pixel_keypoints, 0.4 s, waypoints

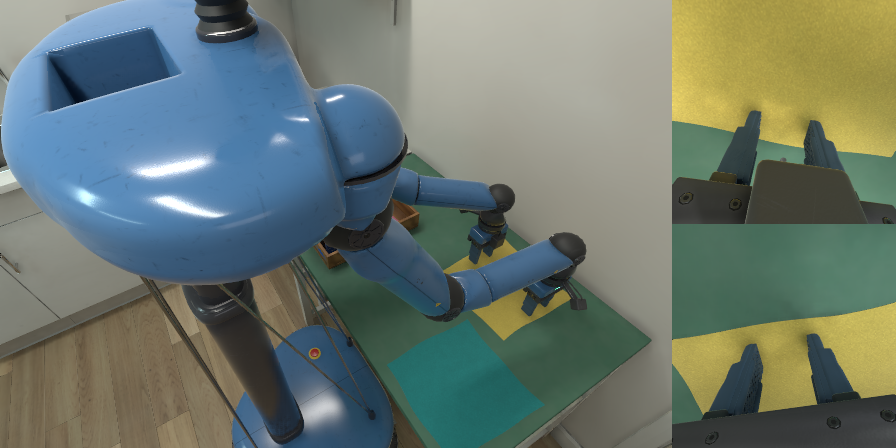R 520 211 1000, 7 70 71, -88 38 -28, 44. L 426 91 1127, 7 69 72, -88 38 -29, 44. Base. Camera 920, -7 -70 -71

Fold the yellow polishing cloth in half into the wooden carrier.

R710583508705615508687631508 L651507507633555507650542507 B500500500
